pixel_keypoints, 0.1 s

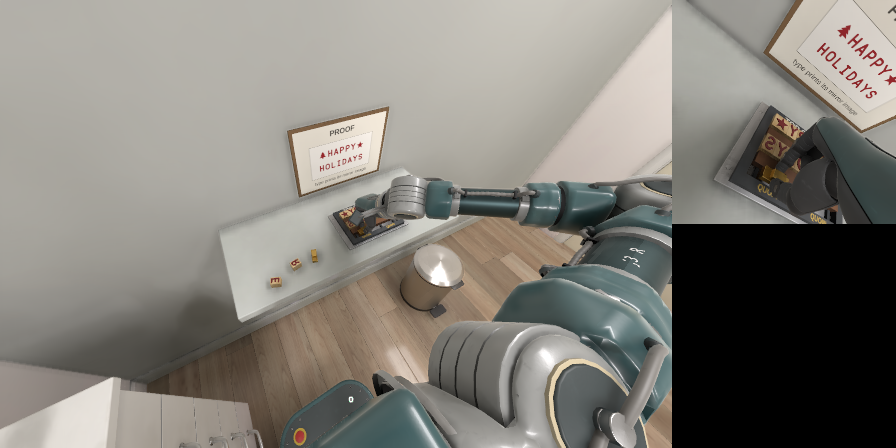R 81 8 639, 1 64 77, -43 -69 58, 0, tips 15 36 124, 16 57 125, 7 45 63, -10 42 56, -22 42 51. Camera 1384, 0 -64 -77

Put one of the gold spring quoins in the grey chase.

R531458502528506505526501498t502512496i502489496m500500500r500500500l501499500
